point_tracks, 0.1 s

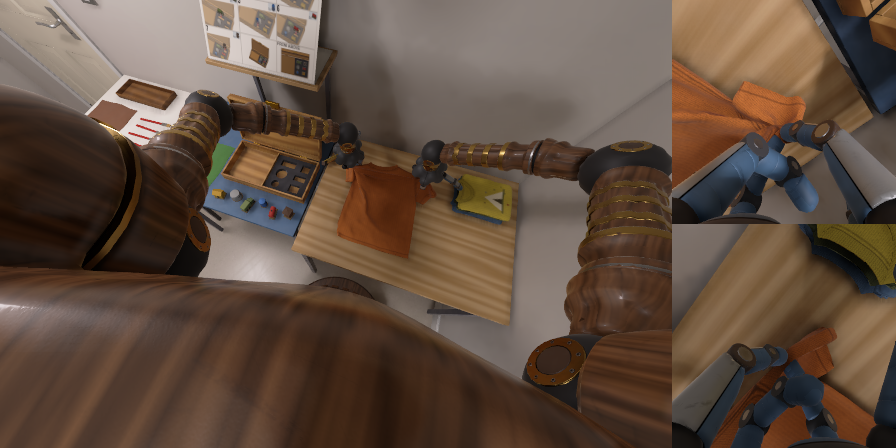R 412 -203 1019, 29 13 95, -38 93 -1, 0, tips 0 -8 177, 140 0 161, -1 12 179, 26 0 113. L 65 -290 1056, 10 7 99, -95 -30 12, 1, tips 0 7 177, -26 0 114, -1 -13 179, -140 0 160. Base. Head 18 69. Camera 972, 0 -36 -93
0: (428.2, 169.1, 0.905)
1: (426.4, 176.4, 1.019)
2: (424.7, 180.5, 1.019)
3: (0.000, -0.008, 0.177)
4: (0.140, 0.000, 0.161)
5: (-0.001, 0.012, 0.179)
6: (0.026, 0.000, 0.113)
10: (347.6, 151.7, 0.937)
11: (346.6, 160.8, 1.057)
12: (350.8, 162.0, 1.055)
13: (0.000, 0.007, 0.177)
14: (-0.026, 0.000, 0.114)
15: (-0.001, -0.013, 0.179)
16: (-0.140, 0.000, 0.160)
base: (0.000, 0.000, 0.000)
head: (0.319, 1.197)

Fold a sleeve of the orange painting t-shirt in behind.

0: (427.2, 170.6, 0.904)
1: (425.4, 177.9, 1.018)
2: (423.8, 181.9, 1.017)
3: (0.000, -0.002, 0.174)
5: (0.000, 0.003, 0.174)
6: (0.026, 0.000, 0.114)
10: (346.5, 153.3, 0.935)
11: (345.7, 162.4, 1.055)
12: (349.8, 163.5, 1.053)
13: (0.000, 0.003, 0.175)
15: (0.000, -0.005, 0.175)
base: (0.007, -0.003, 0.000)
